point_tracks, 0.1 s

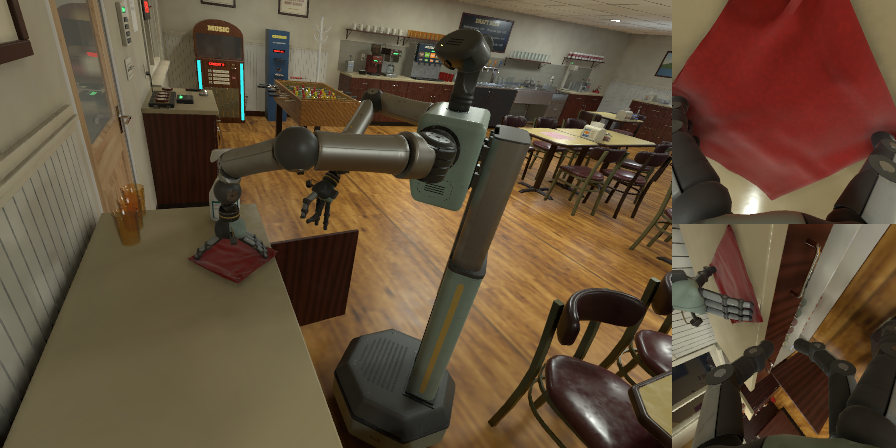R -103 -25 1208, -53 84 -15, 39 40 83, 22, tips 0 -21 145, 23 102 129, 0 19 147, -23 103 129. L -330 107 1082, -9 86 50, -95 7 -29, 126, tips 0 103 124, 23 -100 130, 0 -102 129, -23 -102 129. Camera 1562, 11 -86 -49
0: (323.9, 188.3, 1.226)
1: (303.3, 213.5, 1.190)
2: (308.8, 218.4, 1.225)
3: (0.000, -0.021, 0.145)
4: (0.023, 0.102, 0.129)
5: (0.000, 0.019, 0.147)
6: (-0.023, 0.103, 0.129)
10: (229.3, 224.1, 1.022)
11: (207.4, 258.8, 1.060)
12: (255.1, 254.3, 1.103)
13: (0.000, 0.103, 0.124)
14: (0.023, -0.100, 0.130)
15: (0.000, -0.102, 0.129)
16: (-0.023, -0.102, 0.129)

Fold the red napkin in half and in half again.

0: (323.9, 188.3, 1.225)
1: (303.2, 213.5, 1.190)
2: (308.7, 218.4, 1.225)
4: (0.023, 0.102, 0.130)
5: (0.000, 0.020, 0.147)
6: (-0.023, 0.102, 0.130)
10: (226.5, 225.3, 1.018)
11: (204.5, 259.9, 1.057)
12: (252.5, 255.4, 1.100)
13: (0.000, 0.102, 0.125)
14: (0.023, -0.104, 0.126)
15: (0.000, -0.103, 0.129)
